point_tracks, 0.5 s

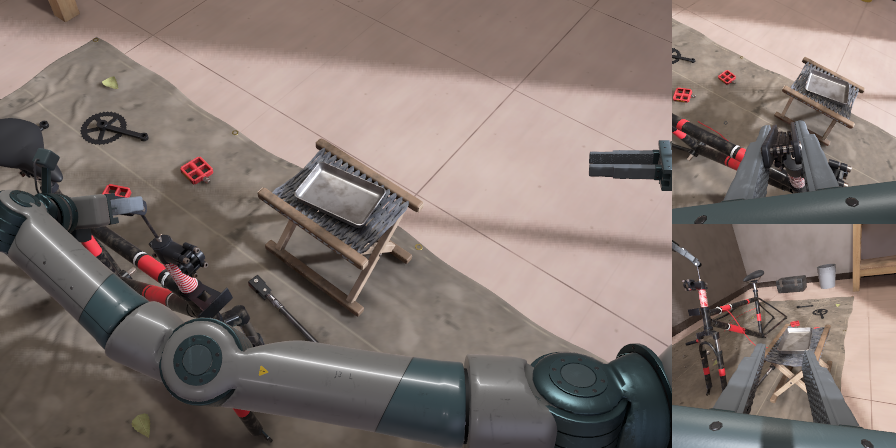R 527 -122 1335, -94 -4 34, 31 -53 79, 45. L -361 -33 1133, 29 -12 95, 95 -8 -30, 28. Camera 1596, 1 -58 -81
0: (659.9, 163.8, 1.294)
1: (594.4, 170.4, 1.310)
2: (594.4, 155.8, 1.361)
10: (80.0, 210.8, 1.019)
11: (137.7, 202.7, 1.126)
12: (113.7, 205.2, 1.140)

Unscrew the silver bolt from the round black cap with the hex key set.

0: (659.9, 163.7, 1.294)
1: (594.4, 170.3, 1.309)
2: (594.4, 155.7, 1.361)
10: (78.5, 204.1, 1.008)
11: (127.2, 198.3, 1.121)
12: (116.9, 199.8, 1.126)
